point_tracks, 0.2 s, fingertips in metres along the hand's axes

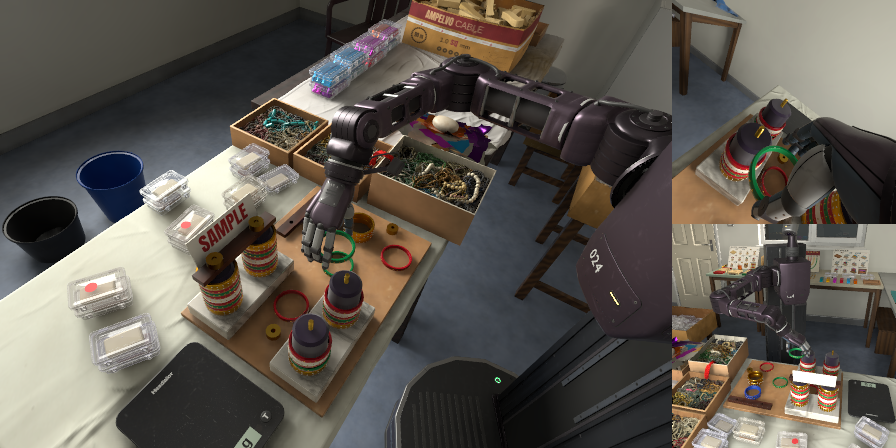R 1 37 676, 4 74 68, -51 60 -62, 69, tips 15 -1 104, 18 85 106, 4 75 105, -11 85 102, -23 84 88. Base. Camera 693, 8 -68 -73
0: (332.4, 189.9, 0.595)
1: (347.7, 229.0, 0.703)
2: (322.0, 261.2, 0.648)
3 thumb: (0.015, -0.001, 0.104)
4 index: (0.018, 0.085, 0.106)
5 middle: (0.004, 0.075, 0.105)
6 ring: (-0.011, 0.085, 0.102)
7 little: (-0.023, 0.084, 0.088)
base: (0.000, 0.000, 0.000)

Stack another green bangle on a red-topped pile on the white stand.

0: (326.2, 195.0, 0.543)
1: (341.5, 239.3, 0.647)
2: (318.0, 268.8, 0.601)
3 thumb: (0.014, 0.012, 0.105)
4 index: (0.018, 0.084, 0.106)
5 middle: (0.004, 0.061, 0.103)
6 ring: (-0.011, 0.084, 0.102)
7 little: (-0.024, 0.085, 0.088)
